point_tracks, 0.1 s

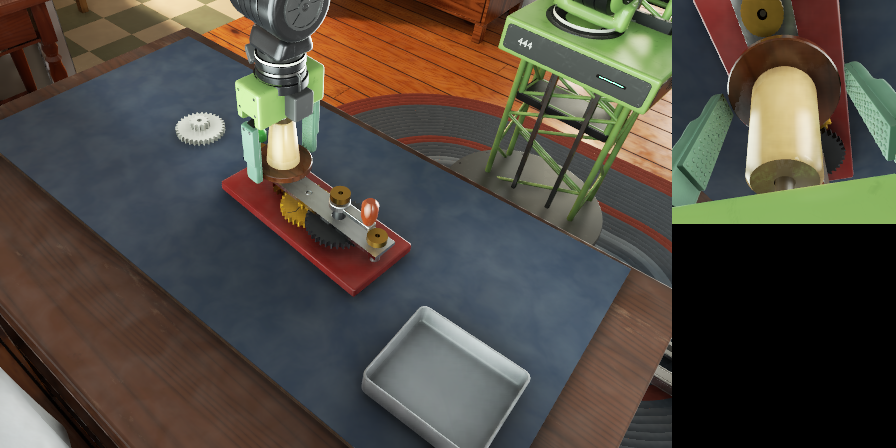R -76 -96 789, -5 68 73, 71 -49 51, 92. Camera 606, 5 -69 -73
0: (280.2, 84.5, 0.702)
1: (251.6, 174.0, 0.761)
2: (310.5, 140.7, 0.817)

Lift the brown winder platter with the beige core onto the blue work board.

0: (280.0, 84.5, 0.702)
1: (262.7, 167.7, 0.771)
2: (300.6, 146.2, 0.807)
